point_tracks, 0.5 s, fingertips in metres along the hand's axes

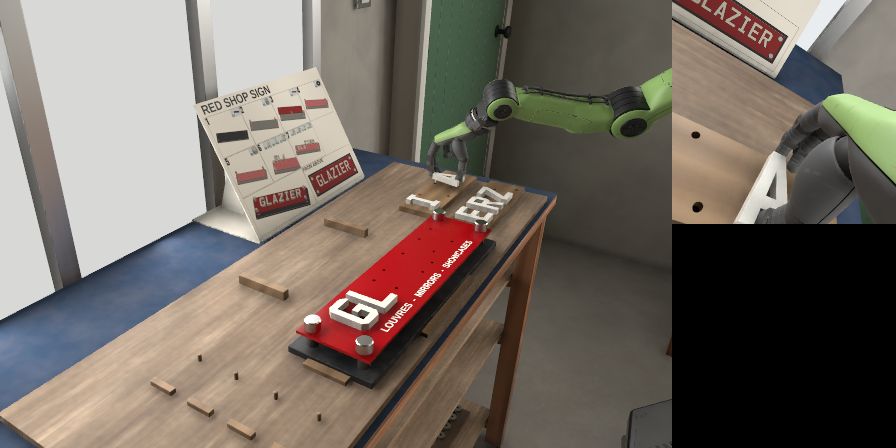R 263 -121 1401, -1 89 46, -74 -31 59, 48, tips 16 14 125, 24 80 126, 6 73 125, -10 42 58. Base. Camera 579, 1 -89 -45
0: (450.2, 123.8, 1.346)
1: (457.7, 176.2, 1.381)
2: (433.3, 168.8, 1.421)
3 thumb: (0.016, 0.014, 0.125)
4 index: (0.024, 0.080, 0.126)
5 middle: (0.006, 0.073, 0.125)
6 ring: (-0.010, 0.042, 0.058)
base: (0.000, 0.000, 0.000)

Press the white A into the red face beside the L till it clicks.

0: (463.6, 98.1, 1.345)
1: (466.2, 150.9, 1.381)
2: (450.5, 144.9, 1.418)
3 thumb: (0.016, 0.024, 0.124)
4 index: (0.023, 0.072, 0.125)
5 middle: (0.006, 0.071, 0.124)
6 ring: (-0.010, 0.043, 0.057)
